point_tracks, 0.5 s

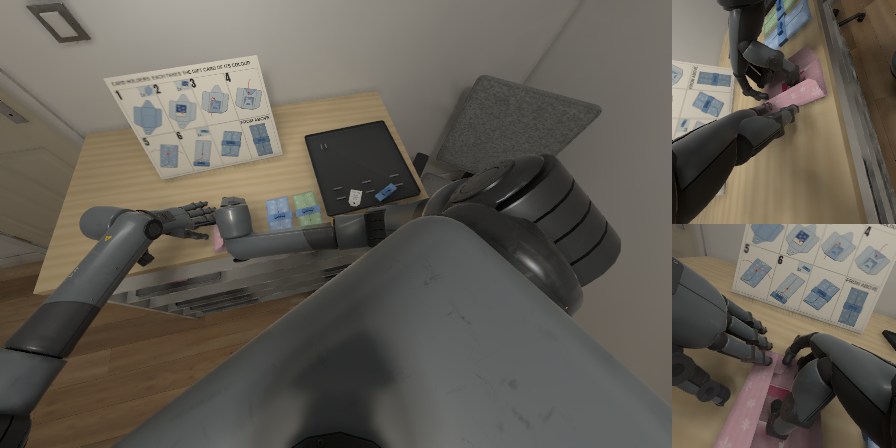R -332 -7 748, -34 49 80, -15 -87 47, 34, tips 17 12 111, 27 81 112, 6 44 75, -13 40 67. L -456 31 712, -37 39 84, -65 55 -53, 48, tips 71 -87 87, 34 -147 91, 6 -157 97, -22 -148 92. Base. Camera 1529, 0 -45 -89
0: (228.1, 198.7, 0.652)
1: (228.2, 228.3, 0.735)
2: (229.2, 213.4, 0.761)
3: (0.017, 0.012, 0.111)
4: (0.027, 0.081, 0.112)
5: (0.006, 0.044, 0.075)
6: (-0.013, 0.040, 0.067)
10: (173.4, 217.0, 0.610)
11: (169.8, 240.2, 0.694)
12: (192.5, 227.1, 0.730)
13: (0.071, -0.087, 0.087)
14: (0.034, -0.147, 0.091)
15: (0.006, -0.157, 0.097)
16: (-0.022, -0.148, 0.092)
base: (0.000, 0.000, 0.000)

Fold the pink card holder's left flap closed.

0: (228.8, 200.3, 0.657)
1: (229.1, 229.6, 0.741)
2: (230.0, 214.3, 0.767)
3: (0.017, 0.010, 0.113)
4: (0.027, 0.080, 0.113)
5: (0.006, 0.044, 0.074)
10: (177.2, 216.4, 0.623)
11: (172.9, 239.2, 0.706)
12: (195.3, 226.5, 0.743)
14: (0.033, -0.147, 0.091)
